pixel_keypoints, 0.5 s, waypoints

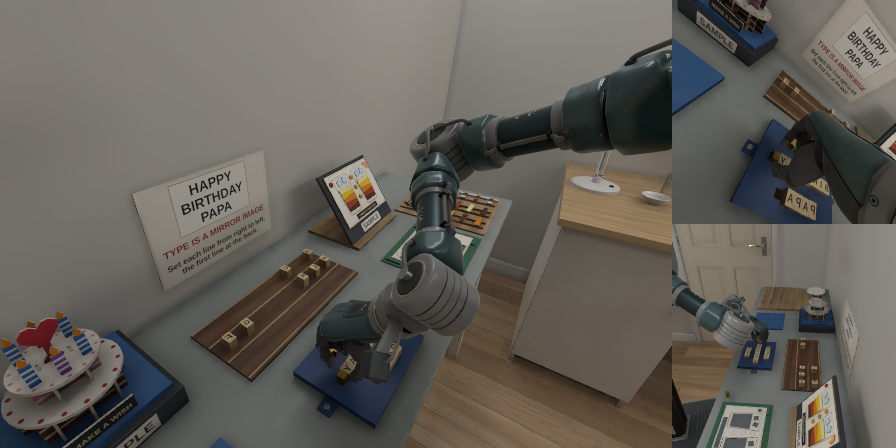R 9 220 499, -2 86 51, -83 -30 47, 16, tips 15 26 124, 15 68 126, 7 45 68, -10 40 62, -21 40 56. Base. Camera 1284, 1 -87 -49

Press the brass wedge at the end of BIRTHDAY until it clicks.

R499613506503705510487689505t500500500i500500500m500499505r500500503l500500503 B500500500
